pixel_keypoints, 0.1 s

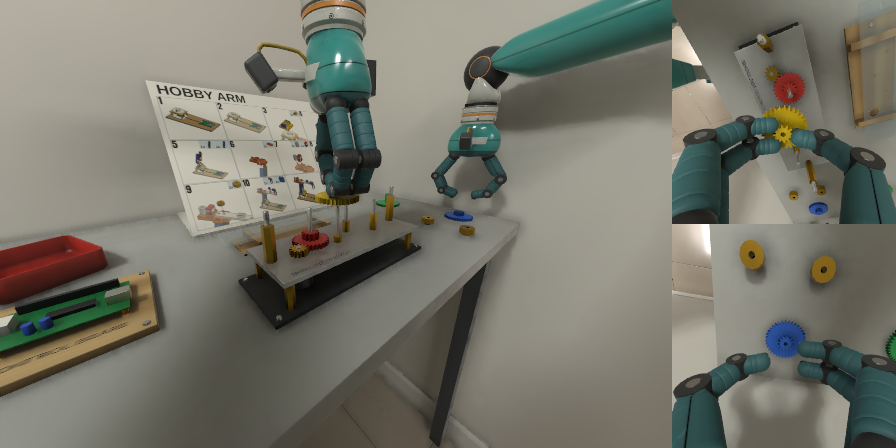R 275 -56 485, 1 94 34, -80 -20 56, 26, tips 0 -22 129, 12 21 130, -12 21 131. L 4 -34 261, 4 94 34, -33 -31 89, 10, tips 0 16 129, 12 -13 131, -12 -10 130. Base. Camera 938, 0 -94 -34

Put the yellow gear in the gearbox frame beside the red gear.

R636372500639462496611457504t500500500i500500500m500500500 L498283514499457492505462527t500494497i500505498m500506496 B500500500
